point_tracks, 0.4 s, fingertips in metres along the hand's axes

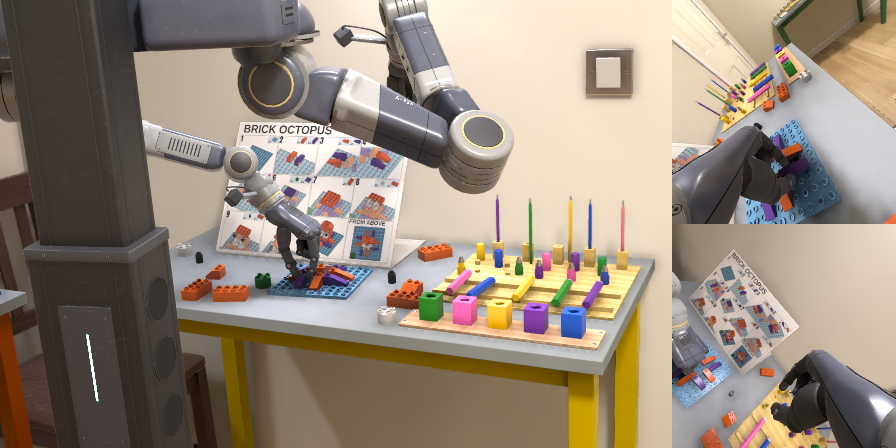R 118 -173 1629, 7 96 28, 11 -28 95, 9, tips 15 30 124, 15 64 126, 6 43 74, -10 40 66, -22 40 59. L -66 92 1769, 7 96 28, -94 -3 33, 3, tips 15 -36 124, 15 -62 125, 7 -45 62, -10 -42 56, -22 -42 51. Base. Camera 600, -7 -96 -27
0: (398.7, 56.3, 1.596)
1: (401.7, 126.5, 1.615)
2: (402.3, 123.5, 1.643)
3 thumb: (0.015, 0.030, 0.124)
4 index: (0.015, 0.064, 0.126)
5 middle: (0.006, 0.043, 0.074)
6 ring: (-0.010, 0.040, 0.066)
7 little: (-0.022, 0.040, 0.059)
10: (295.7, 210.7, 1.736)
11: (295.3, 270.7, 1.773)
12: (306.3, 271.3, 1.765)
13 thumb: (0.015, -0.036, 0.124)
14 index: (0.015, -0.062, 0.125)
15 middle: (0.007, -0.045, 0.062)
16 ring: (-0.010, -0.042, 0.056)
17 little: (-0.022, -0.042, 0.051)
base: (0.000, 0.000, 0.000)

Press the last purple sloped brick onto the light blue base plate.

0: (398.8, 56.4, 1.596)
1: (401.8, 126.5, 1.616)
2: (402.4, 123.6, 1.643)
3 thumb: (0.015, 0.029, 0.124)
4 index: (0.015, 0.063, 0.126)
7 little: (-0.021, 0.040, 0.059)
10: (294.8, 211.3, 1.736)
11: (294.9, 271.3, 1.773)
12: (304.7, 271.9, 1.766)
13 thumb: (0.016, -0.045, 0.121)
14 index: (0.017, -0.051, 0.121)
15 middle: (0.007, -0.046, 0.063)
17 little: (-0.021, -0.041, 0.052)
